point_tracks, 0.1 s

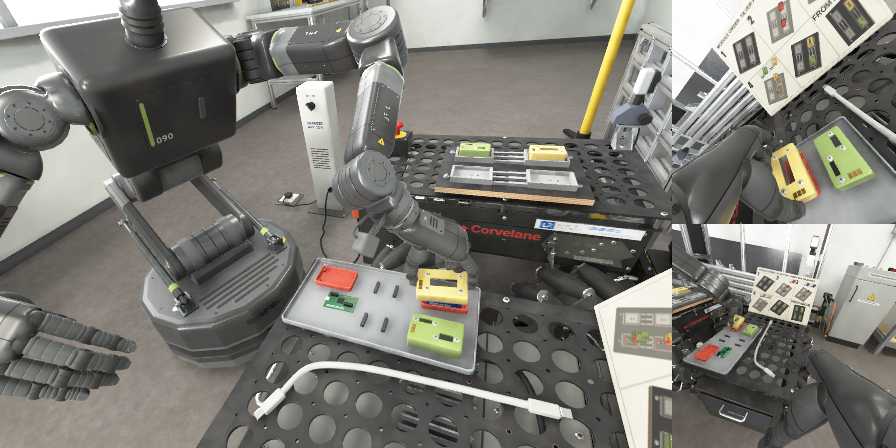R -282 131 376, 36 45 81, 88 11 -46, 96, tips 15 -12 123, 21 106 124, 4 106 125, -13 107 122, -28 104 102. L 177 96 539, 22 75 63, -94 -1 34, 51, tips 15 -1 124, 15 -90 125, 6 -45 63, -10 -43 56, -22 -42 51. Base. Camera 473, -12 -80 -59
0: (-45.5, 312.1, 0.279)
1: (65.8, 323.2, 0.403)
2: (120.2, 350.5, 0.350)
3: (0.015, -0.012, 0.123)
4: (0.021, 0.106, 0.124)
5: (0.004, 0.106, 0.125)
6: (-0.013, 0.107, 0.122)
7: (-0.028, 0.104, 0.102)
10: (440.0, 227.3, 0.464)
11: (419.4, 279.4, 0.551)
12: (464.6, 282.3, 0.527)
13: (0.015, -0.001, 0.124)
14: (0.015, -0.090, 0.125)
15: (0.006, -0.045, 0.063)
16: (-0.010, -0.043, 0.056)
17: (-0.022, -0.042, 0.051)
base: (0.000, 0.000, 0.000)

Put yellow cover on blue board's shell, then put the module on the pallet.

0: (-45.3, 311.8, 0.279)
1: (65.9, 323.1, 0.403)
2: (120.2, 350.3, 0.350)
10: (442.6, 224.8, 0.472)
11: (423.5, 280.8, 0.550)
12: (458.9, 283.6, 0.533)
13: (0.016, -0.024, 0.124)
14: (0.016, -0.066, 0.124)
16: (-0.010, -0.044, 0.055)
